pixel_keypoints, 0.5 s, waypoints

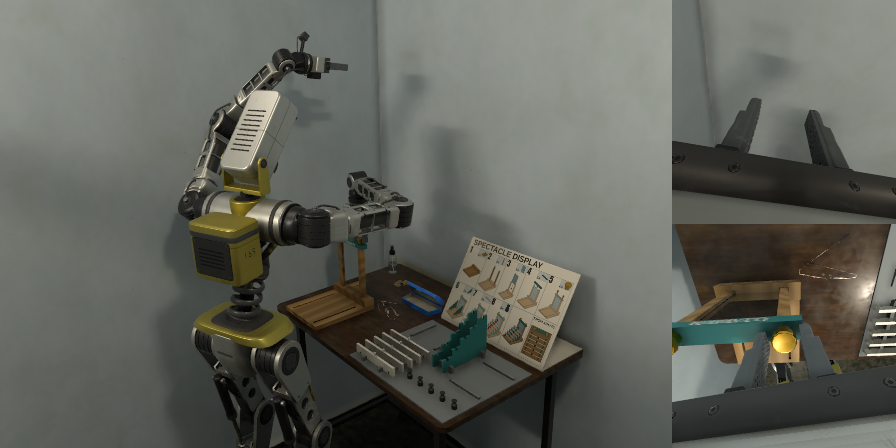R 85 50 2082, 6 94 34, 70 20 -69, 33. L 11 -519 1969, 83 -6 56, 55 25 -80, 48. Base. Camera 1018, -6 -94 -33

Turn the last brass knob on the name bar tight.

R522471500516521488531518512 L471260500 B500500500
